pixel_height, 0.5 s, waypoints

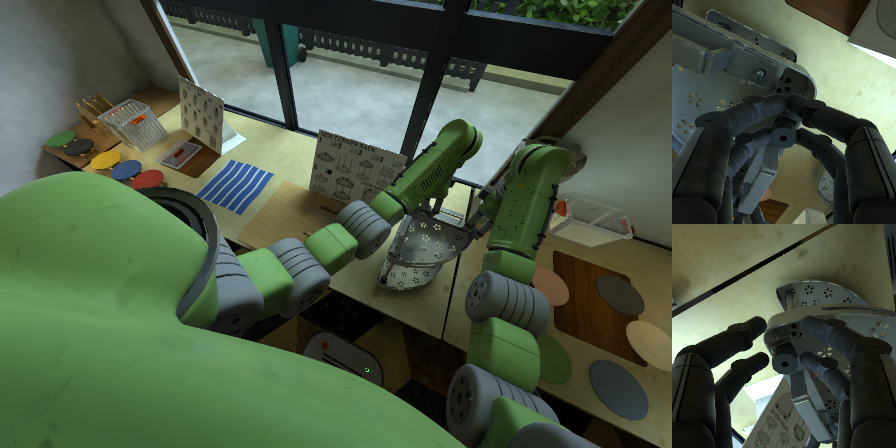R 428 588 355, 0 100 -1, -77 0 -64, 28, tips 19 -22 146, 18 22 146, -18 23 147, -18 -23 147. L 279 587 431, 0 100 -1, 6 1 100, 0, tips 18 8 143, 18 -5 142, -18 -18 146, -18 18 146. Base. Camera 907, 0 85 53, 100 0 0

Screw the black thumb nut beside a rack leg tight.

R476221319500375500493t500504500i500496500m500495500r500505500 L424202321500626499510t500506503i500493504m500504499r500496499 B500500500
